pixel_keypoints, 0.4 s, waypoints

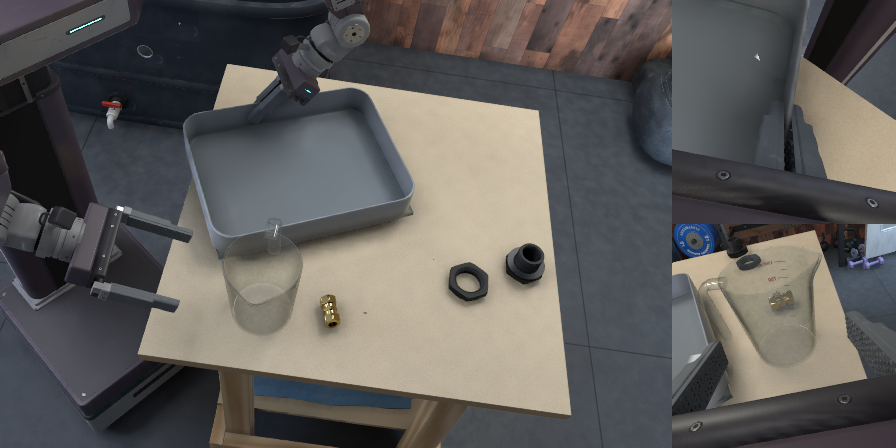R -237 66 965, 88 29 36, -3 81 -58, 110. L -163 -220 1294, -71 56 41, -33 -79 52, 4. Camera 978, 10 -57 -81

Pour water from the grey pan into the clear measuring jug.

R259532499348511499333622500 L459275500417329498420339500
